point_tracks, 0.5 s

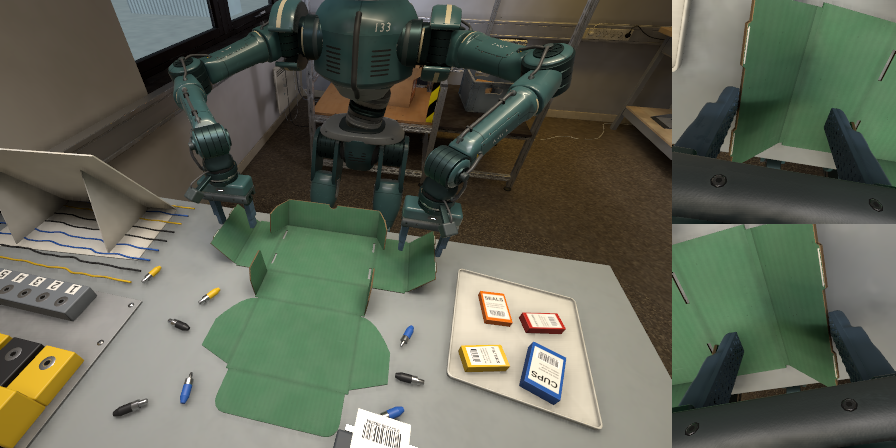R -241 -9 763, 3 75 66, -98 -11 18, 71. L 187 52 698, -5 74 67, -98 -17 11, 71. Base. Camera 581, 0 -74 -68
0: (222.7, 177.7, 0.683)
1: (253.5, 221.3, 0.755)
2: (219.1, 217.1, 0.771)
10: (432.9, 204.4, 0.617)
11: (398.5, 242.8, 0.703)
12: (439.7, 249.9, 0.693)
base: (0.000, 0.000, 0.000)

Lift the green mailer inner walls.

0: (215.7, 195.1, 0.723)
1: (246.2, 234.7, 0.794)
2: (214.2, 231.1, 0.811)
10: (442.5, 225.8, 0.648)
11: (407.7, 259.7, 0.733)
12: (446.6, 267.1, 0.724)
